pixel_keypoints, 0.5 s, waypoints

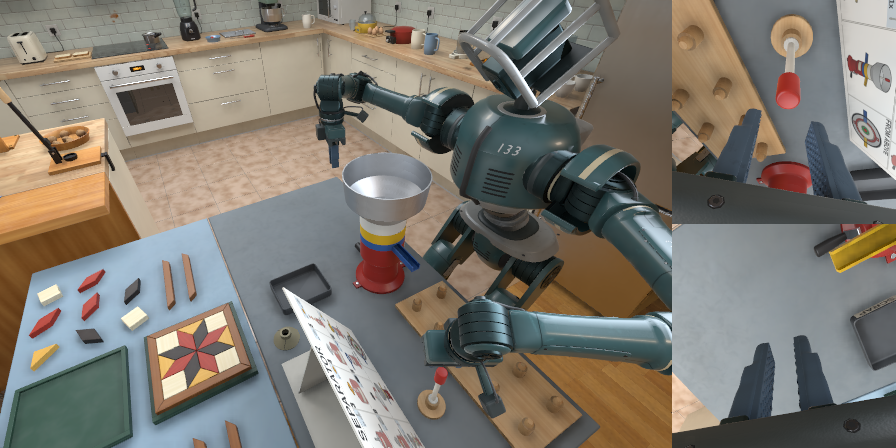R -6 -184 986, 4 79 61, 23 59 -77, 18. L 201 252 617, 3 55 84, -100 0 4, 38. Base. Camera 779, -4 -77 -64

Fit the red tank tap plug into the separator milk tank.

R484364558485414554488424557 L626679500 B500500500
